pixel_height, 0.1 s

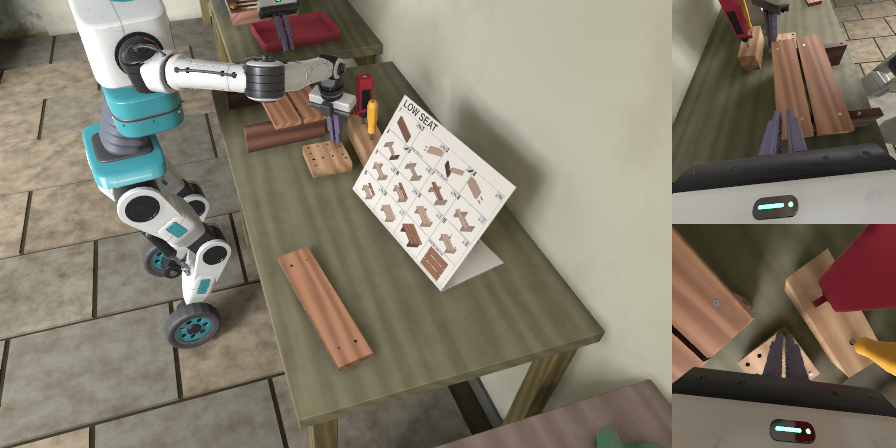R 4 947 1341, 8 99 15, 88 0 -47, 6. L -156 829 1683, 26 71 -66, -93 0 -37, 9. Base. Camera 998, 0 70 71, 100 0 0

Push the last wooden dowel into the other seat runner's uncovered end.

R336135059500500500494 L288047169500500500501 B500500500
